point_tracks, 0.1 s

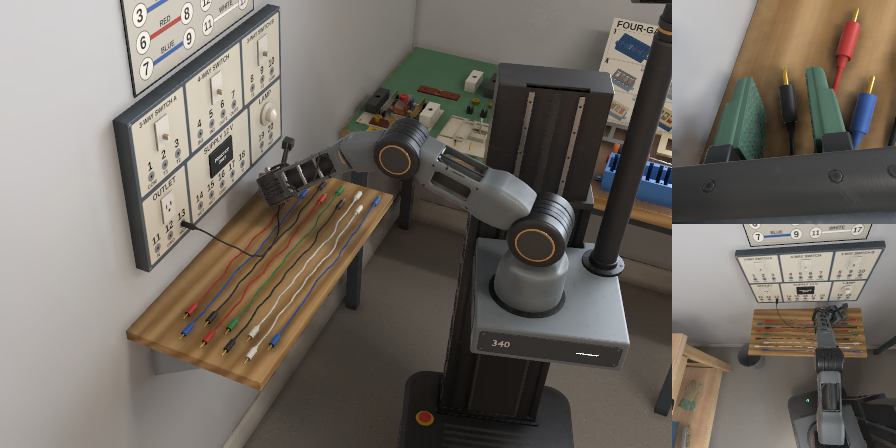R -132 -100 2042, 1 -9 100, 100 3 -1, 32. Base. Camera 1213, 3 -79 -62
0: (277.3, 184.5, 1.922)
1: (270.6, 181.8, 2.042)
2: (291.8, 182.5, 2.042)
base: (0.000, 0.000, 0.000)

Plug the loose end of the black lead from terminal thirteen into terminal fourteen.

0: (277.7, 187.9, 1.928)
1: (273.5, 185.1, 2.048)
2: (289.4, 185.6, 2.047)
